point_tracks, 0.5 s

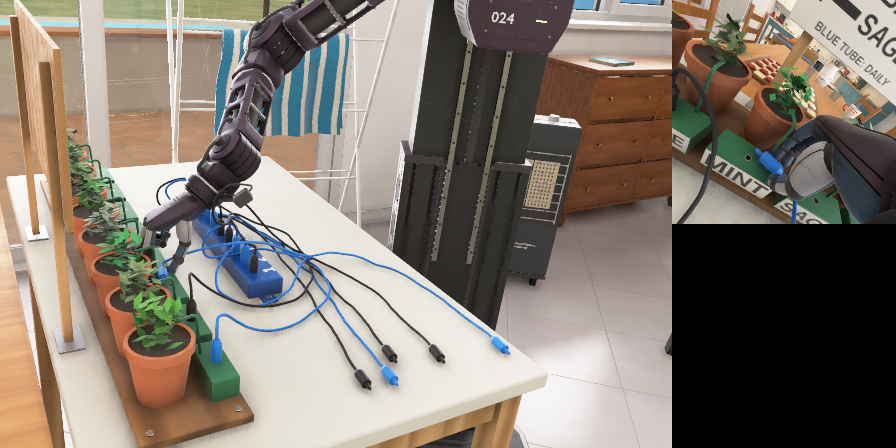R -265 65 988, -17 96 24, -88 -3 -48, 16, tips 12 25 104, 20 54 106, 5 54 105, -8 34 56, -18 33 50. Base. Camera 536, 9 -91 -40
0: (170.1, 189.2, 0.960)
1: (173.6, 265.4, 0.997)
2: (149.9, 265.4, 0.980)
3: (0.012, 0.025, 0.104)
4: (0.020, 0.054, 0.106)
5: (0.005, 0.054, 0.105)
6: (-0.008, 0.034, 0.056)
7: (-0.018, 0.033, 0.050)
base: (0.000, 0.000, 0.000)

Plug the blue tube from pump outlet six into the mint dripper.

0: (170.2, 190.8, 0.961)
1: (168.5, 266.8, 0.994)
2: (155.3, 266.8, 0.985)
3: (0.014, 0.044, 0.098)
4: (0.019, 0.043, 0.103)
5: (0.004, 0.044, 0.101)
6: (-0.008, 0.034, 0.053)
7: (-0.017, 0.033, 0.048)
